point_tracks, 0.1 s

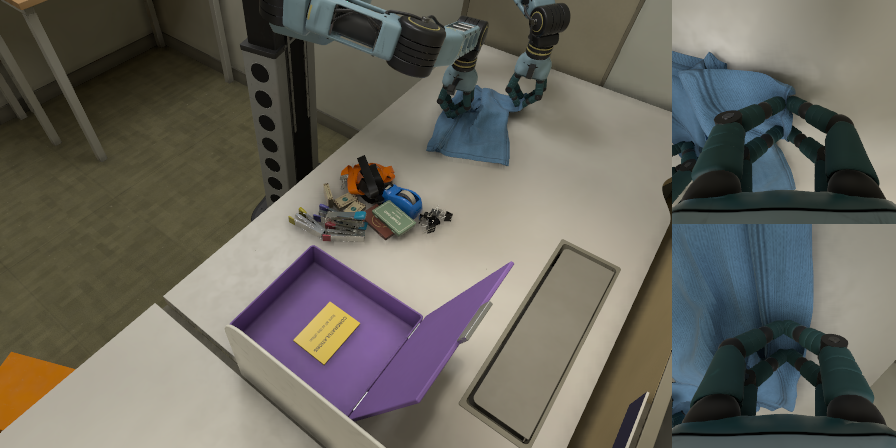R 317 -308 1294, 1 64 77, -89 -34 29, 0, tips 18 -5 129, 19 4 130, -19 7 130, -19 -2 129. L 497 -333 1280, 1 64 76, 89 34 -30, 0, tips 19 9 129, 19 -6 128, -19 -7 129, -19 6 129. Base. Camera 1563, 0 -64 -77
0: (461.0, 69.8, 1.202)
1: (455.9, 110.1, 1.291)
2: (448.8, 108.1, 1.297)
3: (0.018, -0.005, 0.129)
4: (0.019, 0.004, 0.130)
5: (-0.019, 0.007, 0.130)
6: (-0.019, -0.002, 0.129)
10: (534.9, 58.0, 1.189)
11: (524.6, 99.7, 1.278)
12: (517.1, 97.7, 1.283)
13: (0.019, 0.009, 0.129)
14: (0.019, -0.006, 0.128)
15: (-0.019, -0.007, 0.129)
16: (-0.019, 0.006, 0.129)
base: (0.000, 0.000, 0.000)

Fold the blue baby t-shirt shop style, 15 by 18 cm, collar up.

0: (460.9, 70.2, 1.203)
1: (455.8, 110.4, 1.292)
2: (448.7, 108.4, 1.298)
3: (0.018, 0.020, 0.112)
4: (0.019, -0.034, 0.097)
5: (-0.019, -0.031, 0.099)
6: (-0.019, 0.034, 0.097)
10: (537.4, 58.1, 1.186)
11: (526.8, 99.8, 1.275)
12: (519.3, 97.8, 1.281)
13: (0.019, -0.016, 0.113)
14: (0.019, 0.028, 0.101)
15: (-0.019, 0.028, 0.100)
16: (-0.019, -0.029, 0.100)
